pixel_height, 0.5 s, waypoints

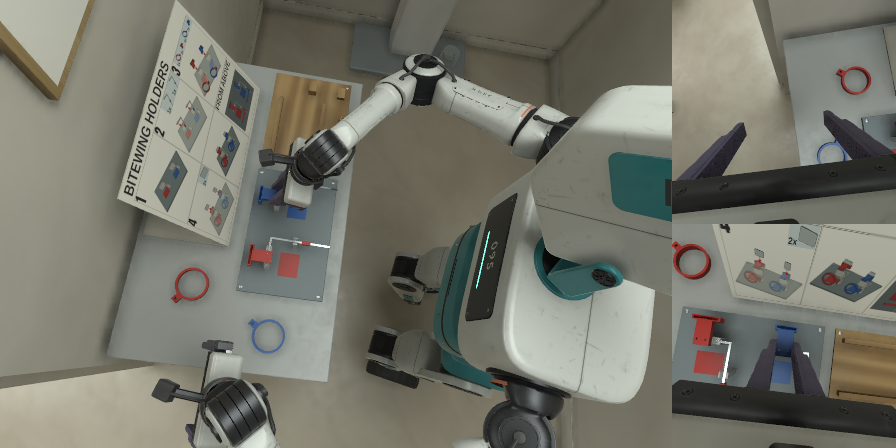R -31 889 324, -34 94 4, 12 0 99, 25. L -148 826 -70, -34 94 4, 11 0 99, 128. Base. Camera 960, 11 95 28, 99 -11 0

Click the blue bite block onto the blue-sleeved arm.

R276195063500500500475 B500500500
